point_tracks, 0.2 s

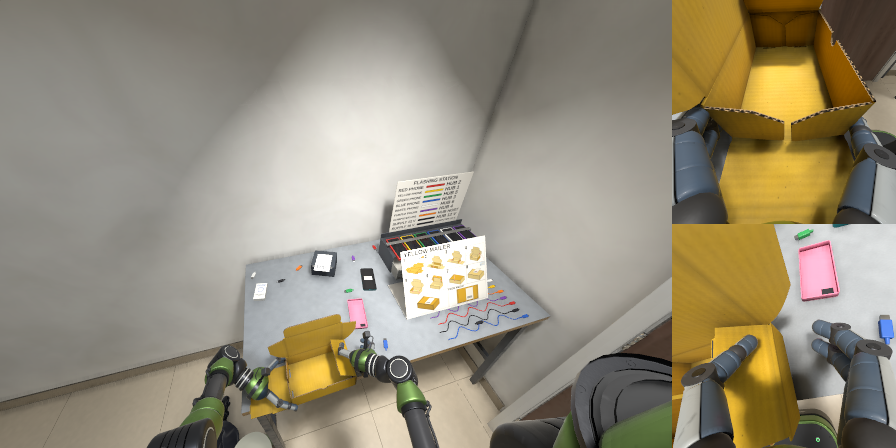R 60 435 862, -24 11 96, 97 7 24, 60, tips 0 -39 146, 12 39 147, -12 39 147. L -153 537 829, 85 21 48, 24 67 -71, 126, tips 0 81 142, 12 -74 144, -12 -69 145. Base. Head -13 37. Camera 1776, 0 -80 -60
0: (363.7, 358.9, 0.746)
1: (341.0, 344.8, 0.852)
2: (362.3, 343.6, 0.871)
3: (0.000, -0.039, 0.146)
4: (0.012, 0.039, 0.147)
5: (-0.012, 0.039, 0.147)
10: (255.7, 382.3, 0.771)
11: (293.2, 403.8, 0.777)
12: (288.6, 356.0, 0.880)
13: (0.000, 0.081, 0.142)
14: (0.012, -0.074, 0.144)
15: (-0.012, -0.069, 0.145)
base: (0.000, 0.000, 0.000)
head: (-0.224, 0.642)

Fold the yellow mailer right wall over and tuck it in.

0: (361.6, 358.5, 0.754)
1: (337.9, 346.1, 0.855)
2: (356.1, 344.2, 0.878)
3: (0.000, -0.034, 0.146)
4: (0.012, 0.034, 0.147)
5: (-0.012, 0.034, 0.147)
10: (256.1, 382.2, 0.771)
11: (293.3, 402.7, 0.780)
12: (289.2, 356.9, 0.878)
13: (0.000, 0.072, 0.145)
14: (0.012, -0.066, 0.147)
15: (-0.012, -0.064, 0.147)
